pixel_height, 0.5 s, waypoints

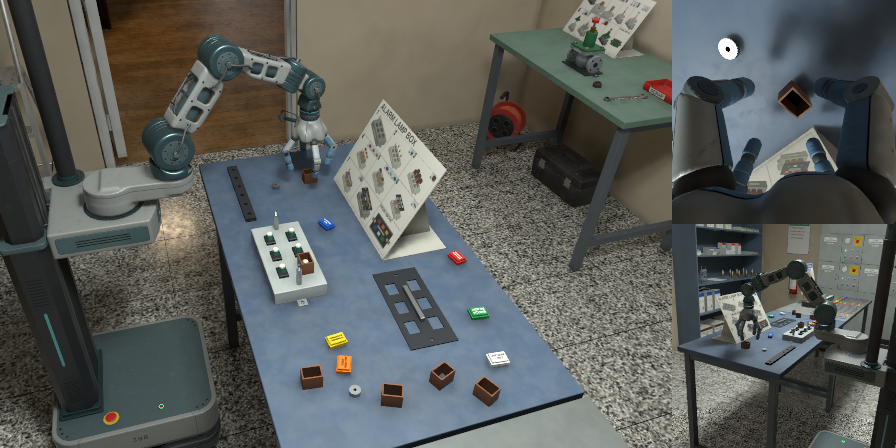R -51 969 1605, 0 100 0, 95 0 33, 99, tips 0 -59 158, 59 0 158, 0 59 158, -60 0 157. Base. Camera 1045, 2 60 80, 100 -3 0

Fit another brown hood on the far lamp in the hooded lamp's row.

R308162066500499500501t500500500i500500500m500500500r500500500 B500500500
